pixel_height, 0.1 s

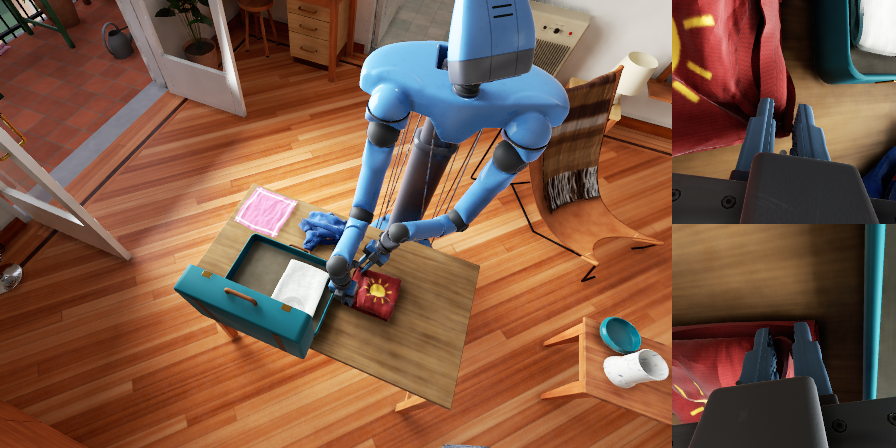R 97 1277 448, 21 96 -19, -90 27 35, 18. L 151 1271 586, -57 78 -27, -75 -36 55, 18. Base. Camera 1310, 4 85 53, 100 -4 0

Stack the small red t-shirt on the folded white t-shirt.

R345299032500500504501 L358266039502502503501 B500500500
